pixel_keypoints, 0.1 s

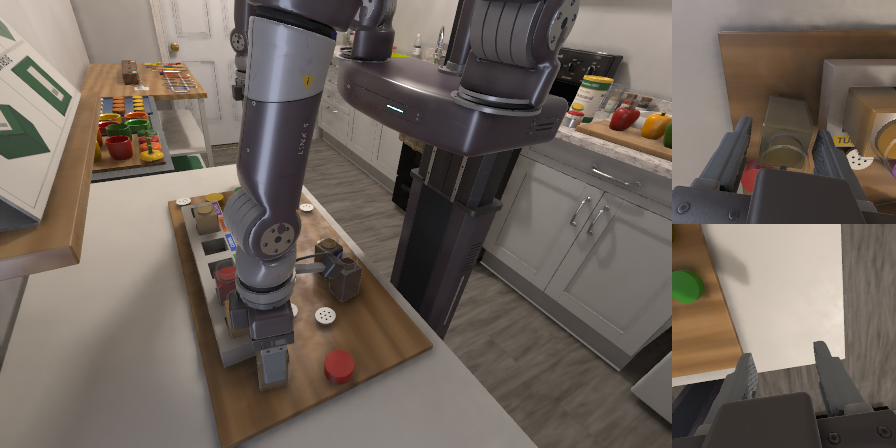R -250 -292 977, -8 82 57, -47 -53 70, 56. L -93 181 469, -7 82 56, -29 -56 78, 60. Base. Camera 495, 7 -82 -57

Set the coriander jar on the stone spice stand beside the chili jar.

R413289500 L431601504431655503439727503 B500500500
